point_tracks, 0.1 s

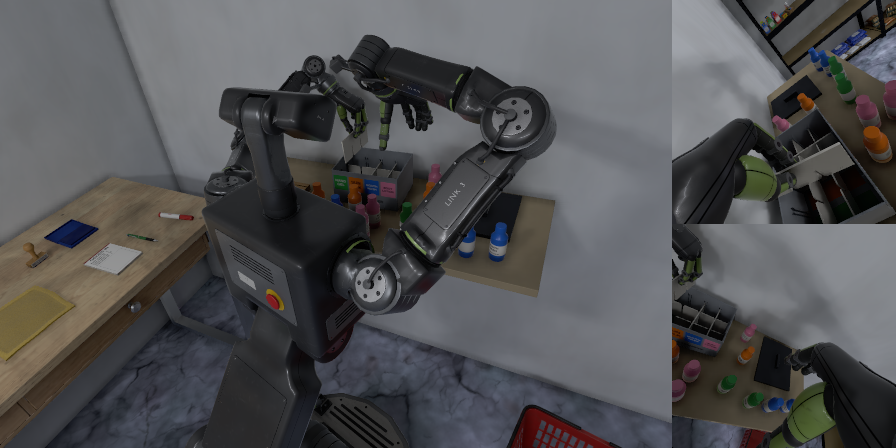R 140 -198 956, 10 79 60, 66 -50 55, 96, tips 15 -12 123, 21 106 124, 4 106 125, -13 107 122, -28 104 102. L 57 -281 1327, 19 80 56, -90 -10 43, 0, tips 14 -40 125, 24 -53 126, 6 -55 125, -10 -41 60, -22 -40 54. Base. Camera 797, -10 -79 -60
0: (397.3, 79.8, 0.884)
1: (382.3, 144.1, 0.924)
2: (412.9, 123.7, 0.988)
3: (0.015, -0.012, 0.123)
4: (0.021, 0.106, 0.124)
5: (0.004, 0.106, 0.125)
6: (-0.013, 0.107, 0.122)
7: (-0.028, 0.104, 0.102)
10: (346.8, 93.6, 1.260)
11: (350.5, 131.6, 1.332)
12: (356.4, 131.6, 1.323)
13: (0.014, -0.040, 0.125)
14: (0.024, -0.053, 0.126)
15: (0.006, -0.055, 0.125)
16: (-0.010, -0.041, 0.060)
17: (-0.022, -0.040, 0.054)
base: (0.000, 0.000, 0.000)

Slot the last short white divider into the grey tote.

0: (396.6, 79.8, 0.883)
1: (381.7, 144.2, 0.923)
2: (412.3, 123.7, 0.987)
10: (348.3, 97.0, 1.268)
11: (351.9, 134.5, 1.340)
12: (357.7, 134.6, 1.331)
13: (0.016, -0.047, 0.123)
14: (0.024, -0.050, 0.125)
15: (0.006, -0.052, 0.124)
